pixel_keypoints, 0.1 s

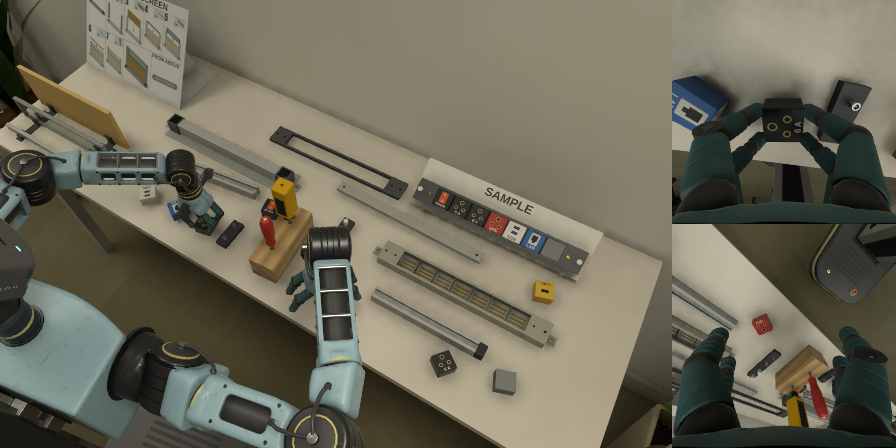R -25 140 1061, -6 47 88, -98 16 -15, 112, tips 19 -66 131, 19 66 131, -19 66 131, -19 -66 131. L -348 -5 1386, 3 55 83, 93 29 -23, 37, tips 19 25 130, 19 -28 131, -19 -27 131, -19 26 131. Base. Camera 1902, -3 -54 -84

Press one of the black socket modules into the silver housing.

R500571538518574548472631523t500500500i500500500 L356455500376499501361492499t500466483i500551467m500550467r500451467
